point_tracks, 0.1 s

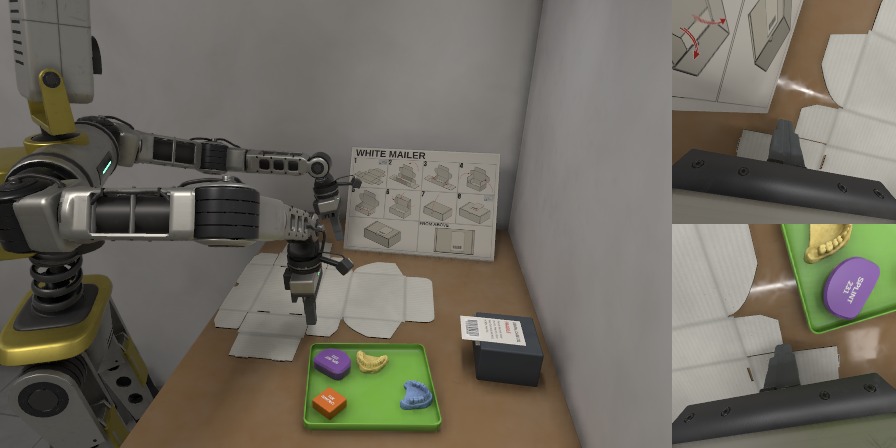R -52 197 1010, 7 91 40, -11 41 -91, 0. L 9 32 1356, 26 91 32, -9 35 -93, 0. Base. Camera 641, -1 -91 -41
0: (304.9, 266.7, 0.962)
1: (311.1, 314.1, 1.020)
2: (309.6, 319.7, 1.001)
10: (327.1, 194.8, 1.318)
11: (337.9, 235.9, 1.347)
12: (338.6, 233.2, 1.366)
base: (0.000, 0.000, 0.000)

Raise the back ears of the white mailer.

0: (310.8, 276.7, 0.962)
1: (317.2, 323.6, 1.019)
2: (315.7, 329.4, 1.001)
10: (335.2, 204.4, 1.307)
11: (338.7, 245.7, 1.345)
12: (339.5, 242.6, 1.363)
